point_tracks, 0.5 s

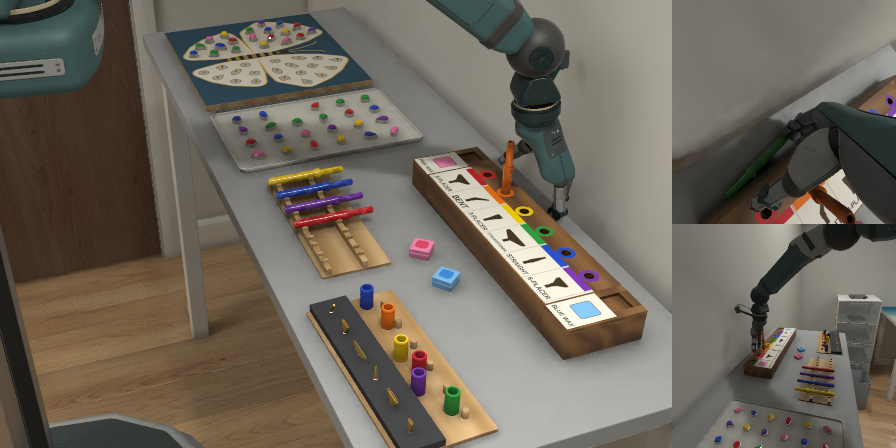R 279 -54 1363, -25 43 87, 56 80 -23, 90, tips 15 -6 124, 21 99 126, 4 99 125. Base. Camera 747, -1 -84 -55
0: (564.7, 144.6, 1.259)
1: (503.8, 156.8, 1.375)
2: (549.3, 216.1, 1.350)
3: (0.015, -0.006, 0.124)
4: (0.021, 0.099, 0.126)
5: (0.004, 0.099, 0.125)
base: (0.000, 0.000, 0.000)

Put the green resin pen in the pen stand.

0: (556.0, 129.9, 1.295)
1: (485.4, 147.0, 1.398)
2: (534.6, 202.0, 1.383)
3: (0.015, -0.006, 0.125)
5: (0.004, 0.099, 0.126)
